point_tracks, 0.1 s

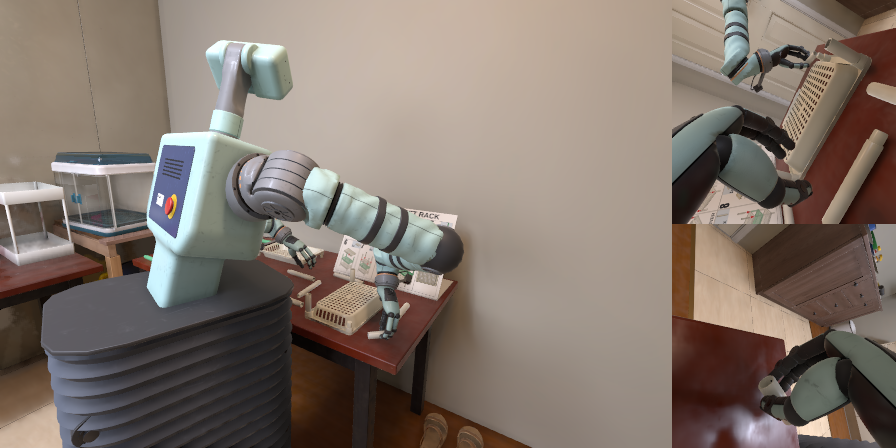R 123 281 841, -27 94 19, 13 24 -96, 13, tips 13 25 104, 20 50 105, 6 50 105. L -101 141 1113, 41 87 28, -73 12 67, 34, tips 13 -16 104, 20 -63 106, 5 -63 106. Base. Camera 1109, 2 -97 -24
0: (396.9, 289.7, 0.817)
1: (381.0, 328.3, 0.856)
2: (384.5, 335.4, 0.825)
3: (0.013, 0.025, 0.104)
4: (0.020, 0.050, 0.105)
5: (0.006, 0.050, 0.105)
10: (289.7, 234.1, 1.079)
11: (300.1, 264.5, 1.131)
12: (310.7, 263.9, 1.095)
13: (0.013, -0.016, 0.104)
14: (0.020, -0.063, 0.106)
15: (0.005, -0.063, 0.106)
base: (0.000, 0.000, 0.000)

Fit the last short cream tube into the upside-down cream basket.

0: (397.5, 281.8, 0.812)
1: (382.1, 322.3, 0.845)
2: (384.2, 326.5, 0.825)
3: (0.015, 0.039, 0.100)
4: (0.019, 0.042, 0.102)
5: (0.005, 0.044, 0.102)
10: (289.6, 234.1, 1.079)
11: (300.1, 264.5, 1.131)
12: (310.7, 263.9, 1.095)
13: (0.012, -0.015, 0.104)
